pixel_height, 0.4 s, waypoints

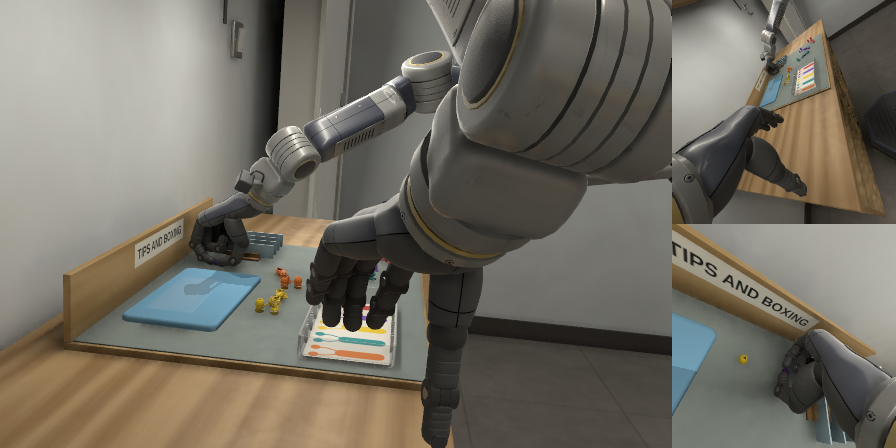R -178 307 1036, -4 100 1, -93 -4 36, 0, tips 17 35 106, 19 57 108, 6 43 70, -10 41 63, -21 39 57. L 53 168 384, -6 98 19, 30 20 -93, 96, tips 15 12 123, 21 -106 124, 4 -106 125, -13 -107 122, -28 -104 102. Base. Camera 313, 2 21 98, 100 -8 0

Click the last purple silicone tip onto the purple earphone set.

R215266007500500500499t500501500i500499500m500500500r500500500l500500500 B500500500
